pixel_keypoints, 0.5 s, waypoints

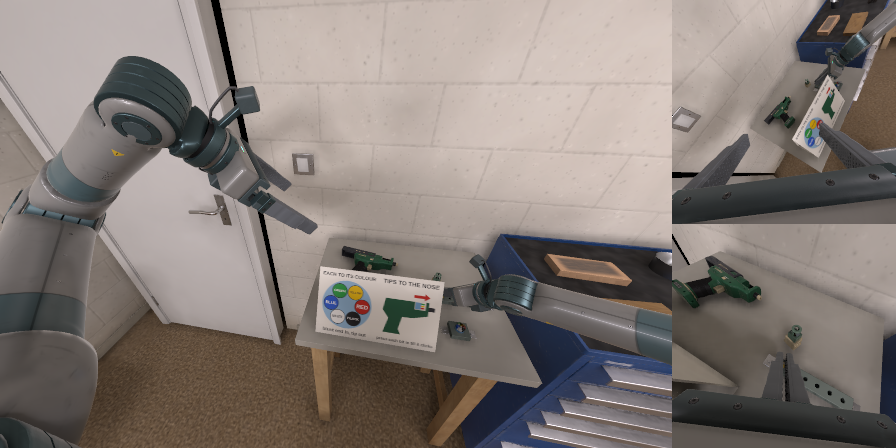R 356 223 735, -14 27 95, 98 -12 18, 5. L -82 -41 455, 48 35 80, 47 67 -58, 128. Base. Camera 635, 0 -84 -55

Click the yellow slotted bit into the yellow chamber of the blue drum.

R665625363628619386632619384 L412422499473506499447438499 B500500500
